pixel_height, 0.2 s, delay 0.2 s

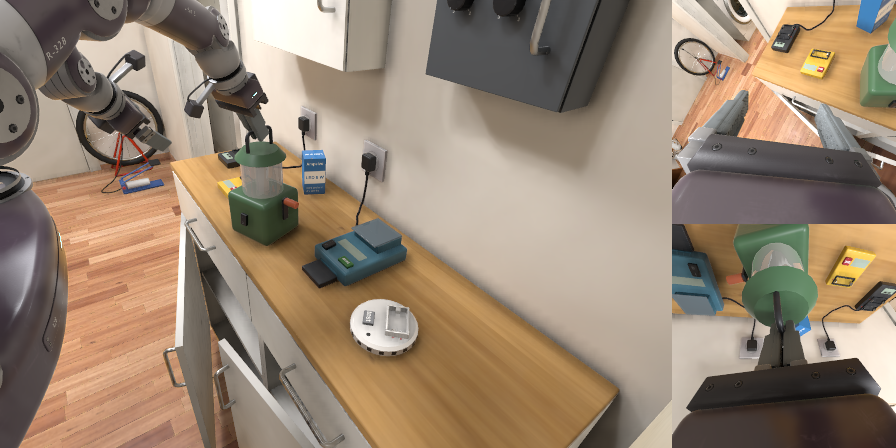R -151 287 776, 27 88 39, -82 0 57, 8. L -378 281 765, 7 62 78, 71 52 -48, 94. Camera 534, 2 55 83, 100 -4 0

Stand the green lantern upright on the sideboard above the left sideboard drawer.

R257131247500500500540 L145125254
